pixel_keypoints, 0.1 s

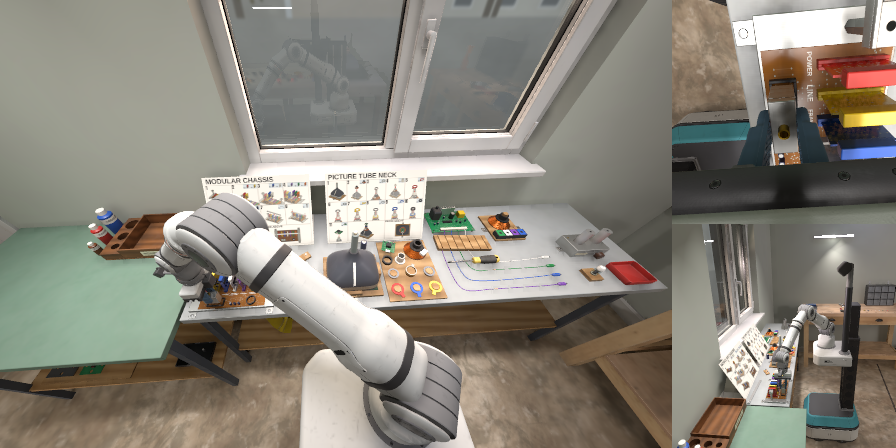R -420 240 746, -1 70 72, -7 -72 69, 21. Base. Camera 771, 0 -69 -72

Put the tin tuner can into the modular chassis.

R359578503374610512376602493
